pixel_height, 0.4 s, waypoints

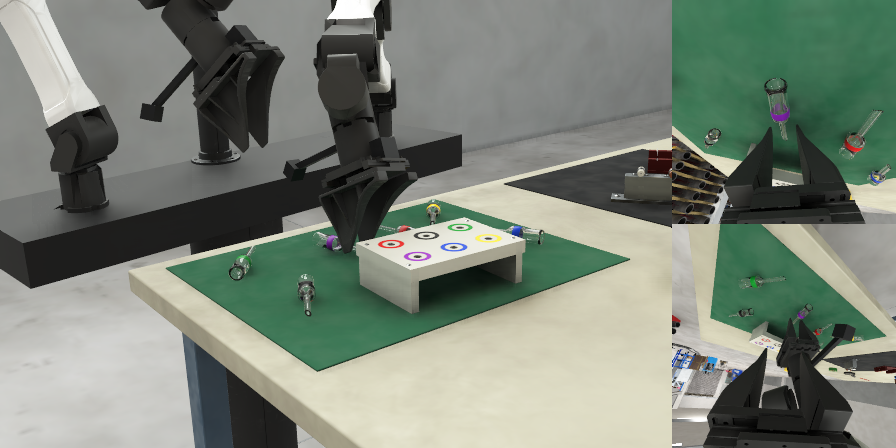R -120 209 1033, 60 72 -35, 43 8 90, 44. L 9 342 998, 18 89 -42, 67 20 71, 32. Camera 359, -1 30 95, 100 5 0

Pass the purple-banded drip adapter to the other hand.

R250140150 L354243016501500500471
